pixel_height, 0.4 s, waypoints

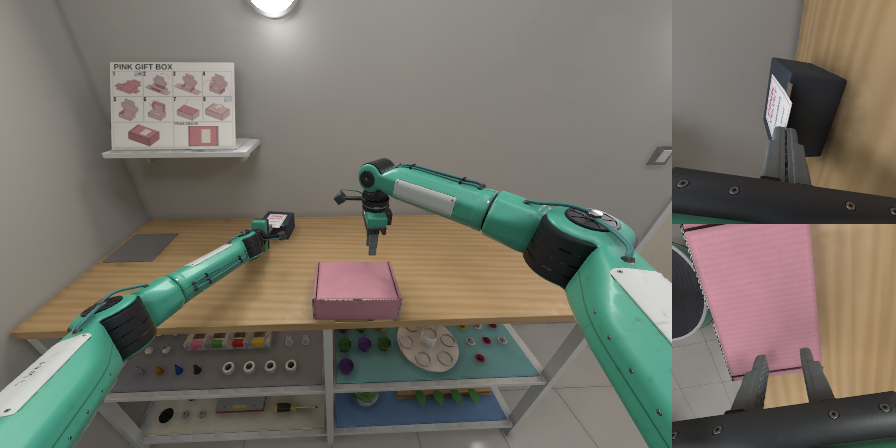R 99 406 572, 0 100 0, -3 0 100, 34. L -263 503 835, 4 26 96, -3 97 -26, 0. Base. Head 3 30. Camera 583, 0 50 86, 100 0 0

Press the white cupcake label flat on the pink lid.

R370245178 L269226085500501500499 B500500500
